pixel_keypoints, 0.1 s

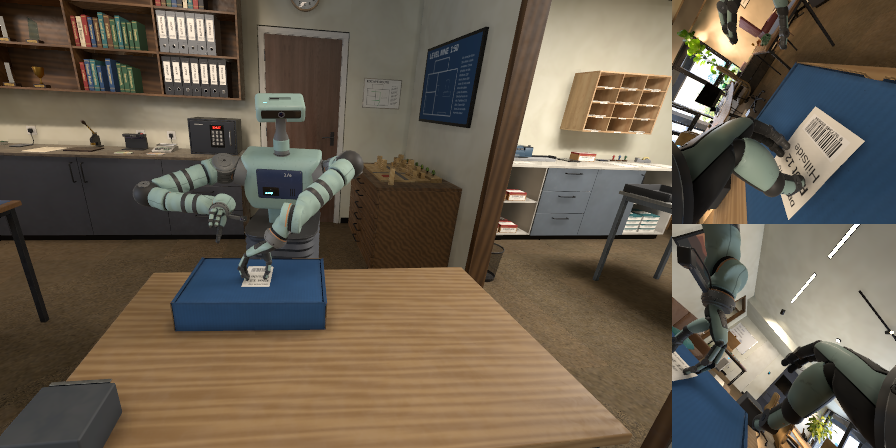R -364 25 977, 8 82 -57, 17 -58 -80, 70, tips 13 -2 104, 18 81 105, 3 80 105. L -227 148 919, -6 97 24, 100 3 9, 36, tips 12 -15 104, 18 -65 105, 4 -64 105. Base. Camera 566, 5 -94 -35

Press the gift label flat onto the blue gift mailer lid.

R385465500382524503378497496t500500500i500500500m500500500 L421516512432576513410575512t502500500i502499500m500500500 B500500500
